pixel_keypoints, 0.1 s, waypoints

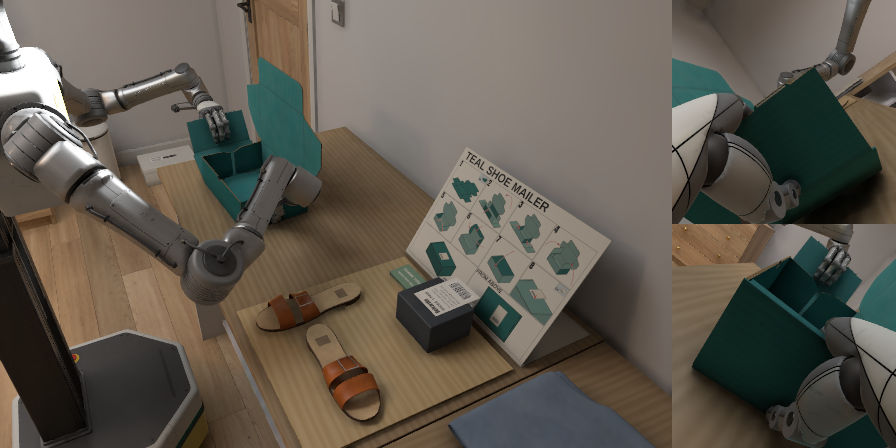R -173 -21 1488, -12 66 74, -50 -68 53, 5, tips 17 39 133, 25 60 134, 7 61 134, -11 62 131. L -372 -263 1708, 34 94 -2, -39 16 90, 7, tips 17 -41 131, 24 -61 132, 6 -66 133, -11 -67 131. Base. Camera 857, 0 -82 -57

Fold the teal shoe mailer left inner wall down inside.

R438448505437497506434491503t501518493i499492497m500499499r500498499 L370318490382373490383371495t500490497i500501500m500501500r500502500 B500500500
